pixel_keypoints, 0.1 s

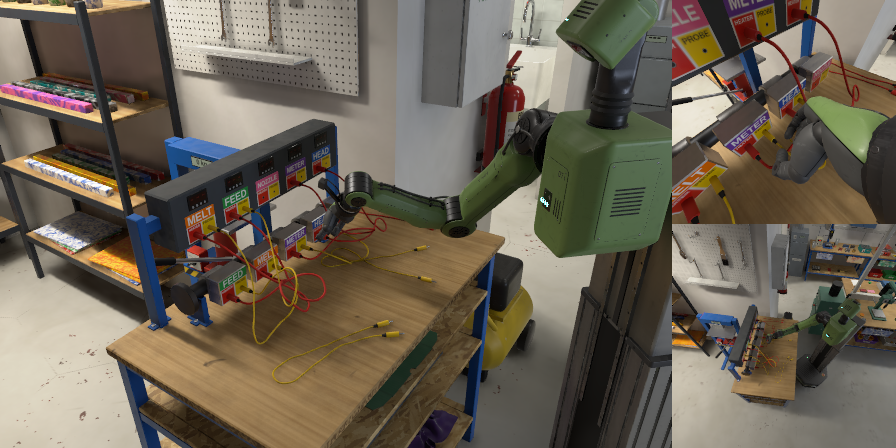R -46 40 1486, -52 81 28, 14 -24 96, 9, tips 18 30 107, 18 65 108, 6 43 74, -10 40 66. Base. Camera 855, -3 -88 -47

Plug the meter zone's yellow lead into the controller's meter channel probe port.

R509467496484525490484517495t499499500i500500500m500500500r500499499 B500500500
